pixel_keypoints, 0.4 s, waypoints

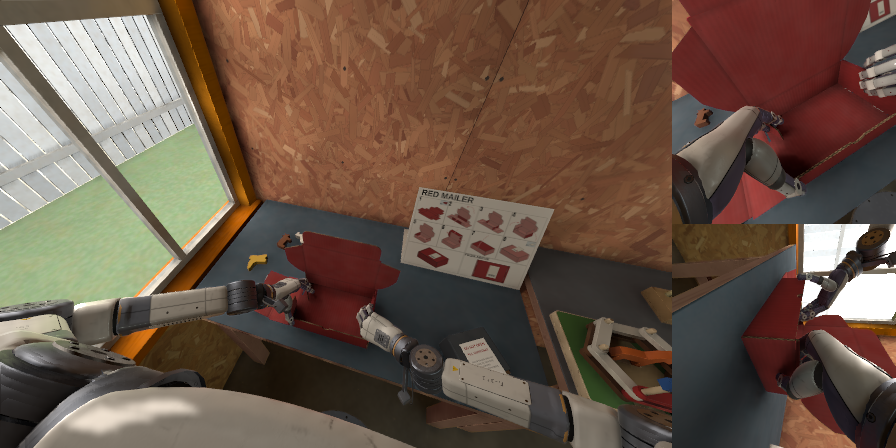R 112 293 693, 9 -8 99, -97 -23 7, 5, tips 14 40 122, 22 59 125, 4 61 123, -12 62 121, -28 60 109. L -109 258 711, 32 76 57, -42 65 -63, 96, tips 15 10 123, 21 -105 125, 4 -108 125, -13 -106 122, -28 -104 103. Camera 749, 0 -70 -72

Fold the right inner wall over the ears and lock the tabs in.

R537673502537640502532638502t508527487i498477490m500495498r500496499l500499500 L448586507456644507473601499t499498500i500500500m487523501r520489493l500499499
